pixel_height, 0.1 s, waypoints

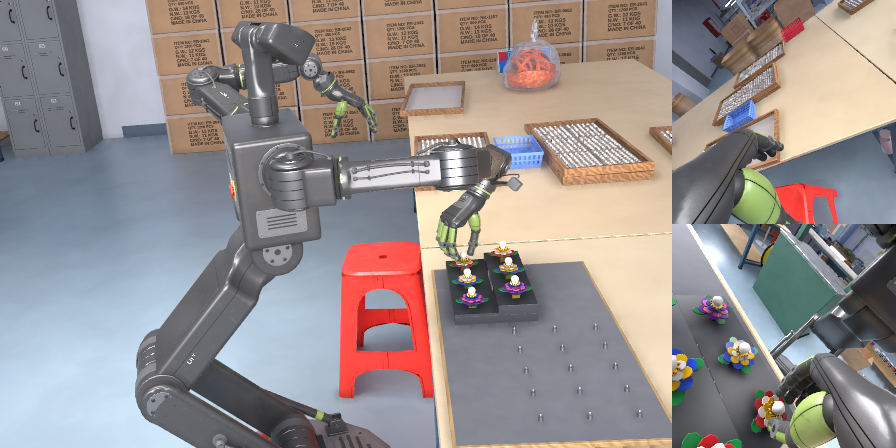R 229 742 1719, 0 100 -1, -90 0 -43, 24, tips 15 27 125, 21 67 125, 3 67 126, -13 67 122, -27 68 109. L 1 561 2231, 0 100 0, -98 0 -21, 96, tips 15 12 123, 21 -106 124, 4 -106 125, -13 -107 122, -28 -104 102. Base. Camera 815, -3 35 94, 100 9 0

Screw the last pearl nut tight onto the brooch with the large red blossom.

R462251073500501500499t499501499i501500499m500501500r500500500l500500500 L353130253500500500500 B500500500
